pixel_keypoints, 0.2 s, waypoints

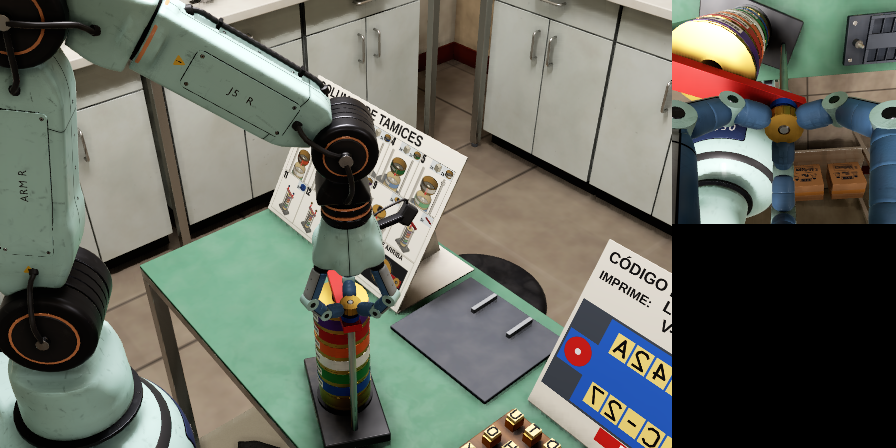R 19 110 971, 4 81 59, 3 59 -81, 21, tips 0 -19 132, 16 9 132, -16 9 132. Base. Camera 922, -4 -80 -59

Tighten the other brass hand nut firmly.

R511513500518614493510633507t500505497i491495494m509495494 B500500500
